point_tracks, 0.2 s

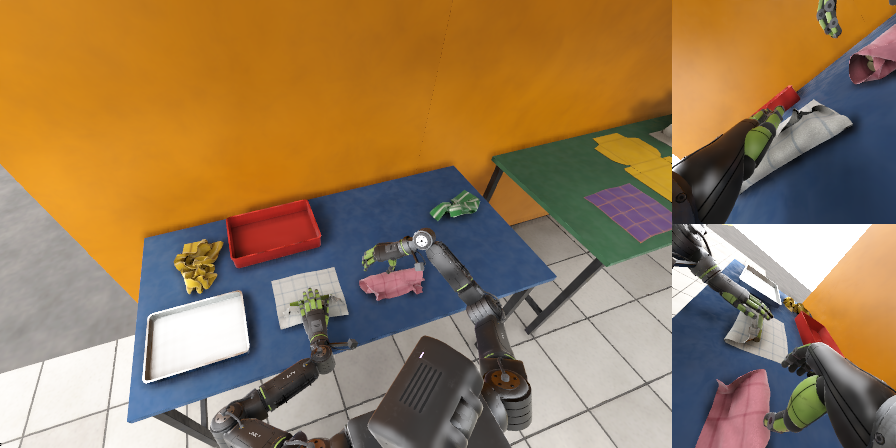R 154 169 1195, -20 65 73, -98 -18 -11, 72, tips 15 3 124, 21 90 126, 4 90 125, -13 92 121, -27 91 109. L -64 346 1180, -9 20 98, 21 96 -18, 29, tips 55 -104 74, 26 -143 97, 4 -153 102, -18 -145 97, -39 -121 88. Base. Camera 1909, -2 -67 -74
0: (386.6, 249.2, 1.107)
1: (388.2, 270.2, 1.200)
2: (364.4, 266.2, 1.190)
3: (0.015, 0.003, 0.124)
4: (0.021, 0.090, 0.126)
5: (0.004, 0.090, 0.125)
6: (-0.013, 0.092, 0.121)
7: (-0.027, 0.091, 0.109)
10: (318.9, 320.0, 1.063)
11: (318.9, 323.8, 1.175)
12: (316.2, 310.2, 1.184)
13: (0.055, -0.104, 0.074)
14: (0.026, -0.143, 0.097)
15: (0.004, -0.153, 0.102)
16: (-0.018, -0.145, 0.097)
17: (-0.039, -0.121, 0.088)
base: (0.000, 0.000, 0.000)

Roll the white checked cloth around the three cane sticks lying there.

4: (0.021, 0.091, 0.126)
5: (0.003, 0.091, 0.125)
6: (-0.013, 0.092, 0.122)
7: (-0.027, 0.092, 0.108)
10: (319.2, 320.9, 1.067)
11: (319.0, 324.3, 1.180)
12: (316.3, 310.8, 1.189)
13: (0.056, -0.103, 0.075)
16: (-0.018, -0.144, 0.098)
17: (-0.040, -0.123, 0.085)
